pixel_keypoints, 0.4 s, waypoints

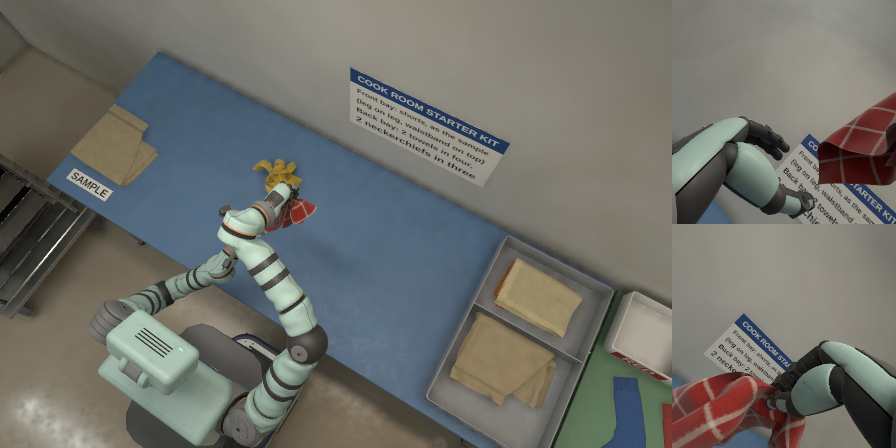R -113 -66 1183, 26 4 96, 57 -81 -12, 0, tips 13 31 105, 18 44 106, 4 44 107. L -218 -11 1454, 94 -31 -14, 30 95 -11, 50, tips 13 -8 105, 18 -71 105, 4 -71 105. Base. Camera 1707, -2 -34 -94

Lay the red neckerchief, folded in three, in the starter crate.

R438447502452458503455447504t505538477i496474486m500484490 L390507513427509501423475507t500500500i500500500m500500500 B500500500
